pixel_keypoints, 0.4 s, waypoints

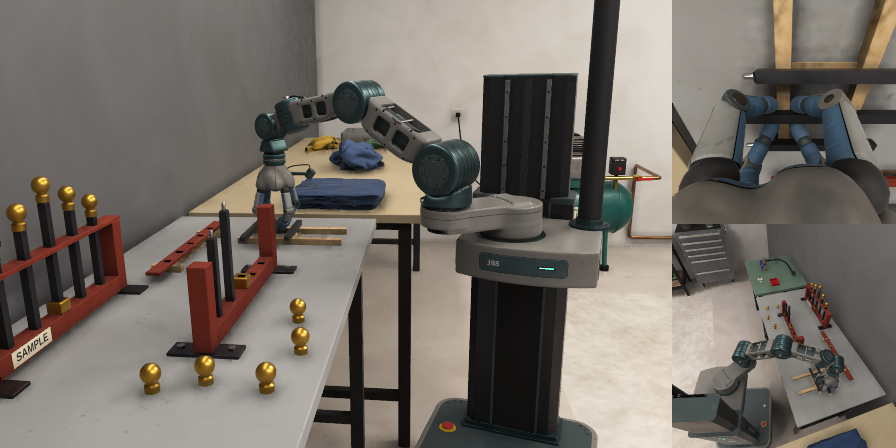R -159 -5 1679, 3 97 26, -80 17 -57, 31, tips 0 -25 157, 26 0 157, 0 26 157, -24 0 157. Base. Camera 452, -3 -97 -26

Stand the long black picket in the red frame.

R439431500448493499434497501t500504500i495500500m500496500r503500500 B500500500
